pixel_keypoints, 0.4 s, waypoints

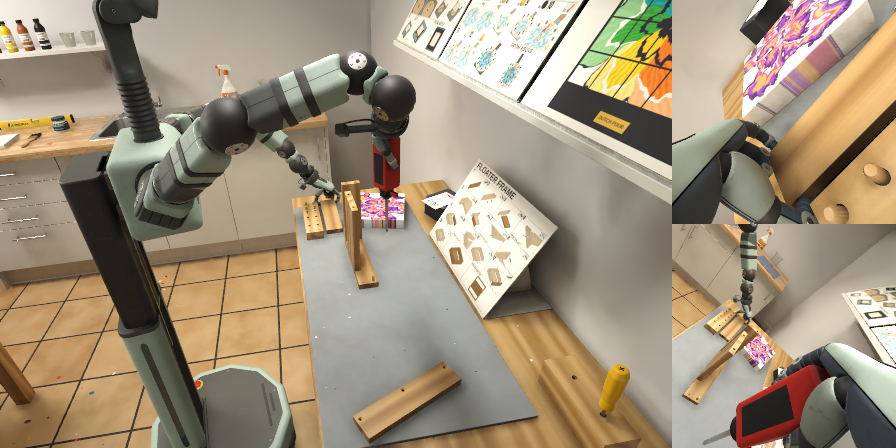R 87 -124 843, 5 76 64, 2 -64 76, 25, tips -17 18 96, 17 51 103, 6 61 105, -12 61 102. L -33 -79 1646, 5 85 52, -99 12 -10, 35, tips 13 -7 96, 13 -72 96, 5 -37 56, -8 -34 50. Base. Camera 816, -7 -85 -53

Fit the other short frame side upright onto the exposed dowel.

R543322499542412506541400492t524546483i500482491m498484494r502490497 L488403476485447477495445476t501492499i501509499m500500497r500498497 B500500500
